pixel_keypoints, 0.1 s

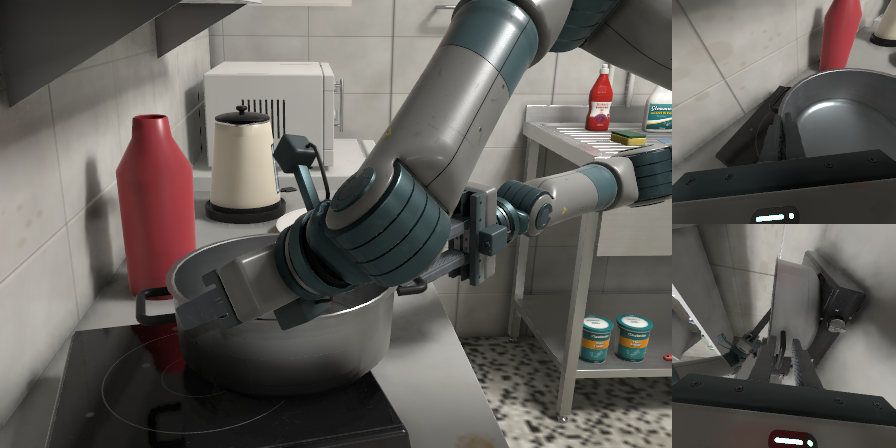R 79 55 789, -74 30 -60, 7 92 38, 28. L -136 86 633, -67 33 66, 62 -24 75, 5. Camera 1287, 1 -95 -31

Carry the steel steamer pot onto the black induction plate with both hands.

R640507521582524523582575523 L410591475347636475330647480
